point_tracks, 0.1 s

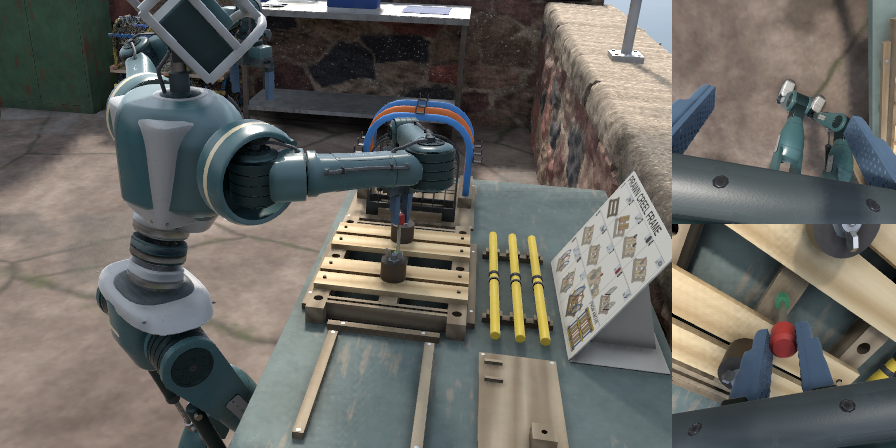R 150 -16 1613, -1 90 44, 82 -25 52, 21. L -220 -348 1814, -1 91 42, 80 27 -54, 110. Base. Camera 826, 2 -90 -43
0: (401.8, 168.3, 1.560)
1: (392.4, 218.4, 1.602)
2: (405.9, 214.2, 1.624)
10: (249.4, 43.8, 1.763)
11: (269.6, 94.3, 1.778)
12: (233.5, 86.4, 1.849)
base: (0.000, 0.000, 0.000)

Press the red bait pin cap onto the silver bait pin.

0: (402.2, 173.3, 1.565)
1: (396.0, 222.3, 1.611)
2: (402.6, 220.2, 1.622)
10: (250.1, 44.0, 1.764)
11: (270.2, 94.5, 1.779)
12: (234.1, 86.4, 1.850)
